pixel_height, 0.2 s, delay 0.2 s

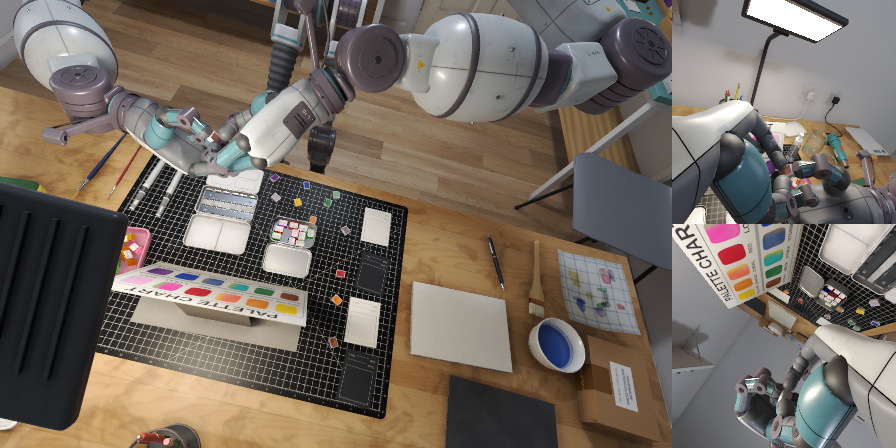R -109 391 338, 73 -64 -23, 61 77 -21, 3, tips 24 41 133, 27 74 135, 9 56 78. L -112 404 333, -75 64 16, 21 0 98, 2, tips 24 -40 134, 27 -70 136, 9 -55 86. Base. Camera 654, 15 87 47, 99 -17 0

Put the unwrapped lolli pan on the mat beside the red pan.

R217137263500500500501t500499500i500501500m500500500 L216145250500500500498t500497499i501503498m500500500 B500500500
